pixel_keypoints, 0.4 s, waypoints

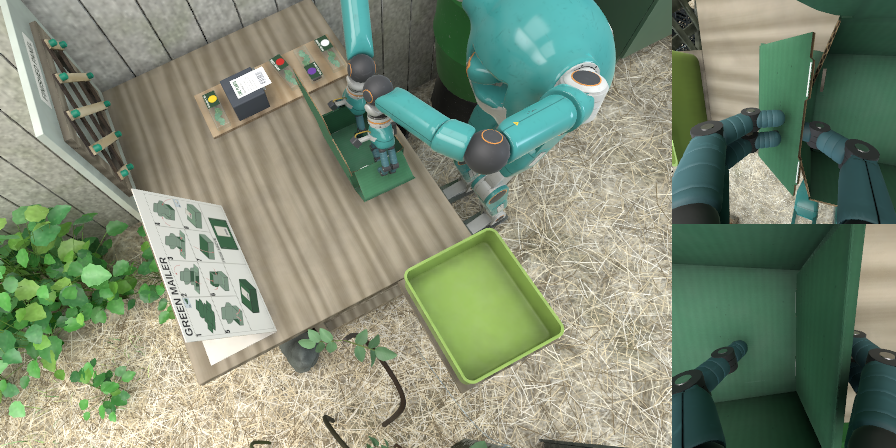R 42 -303 1455, -11 44 89, -46 -82 35, 81, tips 0 -47 144, 12 51 147, -12 51 146. L 127 -148 1286, 12 71 69, -36 -61 70, 3, tips 0 12 134, 12 -7 132, -12 -10 132. Base. Camera 1254, -11 -39 -92

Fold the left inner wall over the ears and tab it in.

R517310500520372497503330502t500484501i500500500m500500500 L540357502542411499545416504t500479480i500517488m500519489 B500500499
